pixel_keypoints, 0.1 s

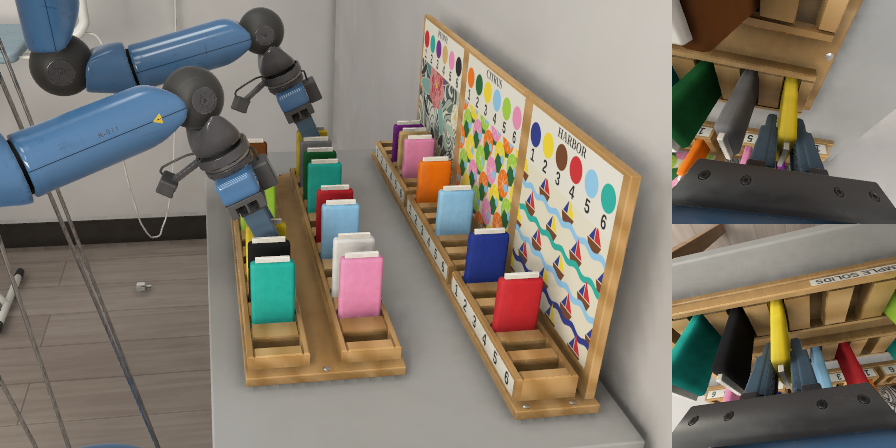R -86 24 1055, 39 79 47, -16 -44 88, 20. L -36 -140 1394, 39 80 46, -16 -44 88, 20. Base. Camera 1412, 3 -90 -44

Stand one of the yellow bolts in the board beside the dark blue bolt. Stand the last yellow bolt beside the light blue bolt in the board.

R395410498436526507435516490 L451288498478374492479380504 B500500500
